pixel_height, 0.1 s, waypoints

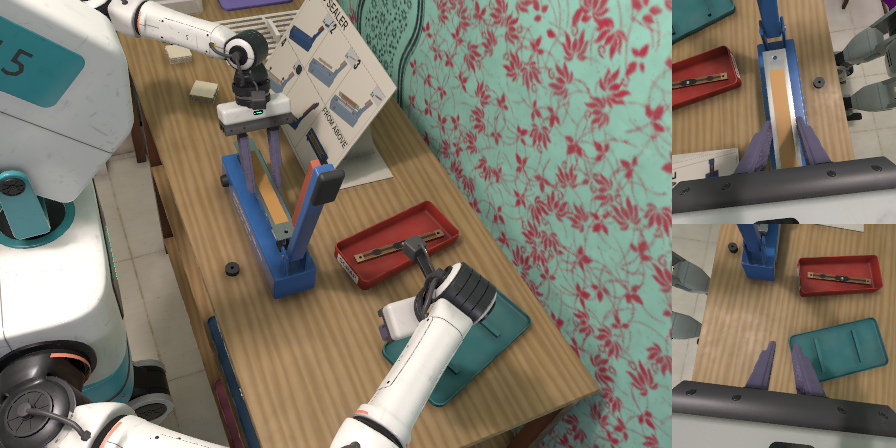R 183 864 517, -13 93 35, 93 0 36, 29. L -51 908 855, 15 93 -35, -92 0 -39, 41. Base. Camera 1028, 8 76 64, 100 -10 0

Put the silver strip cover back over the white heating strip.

R396327163500501500500 L262182120500502501460 B500500500
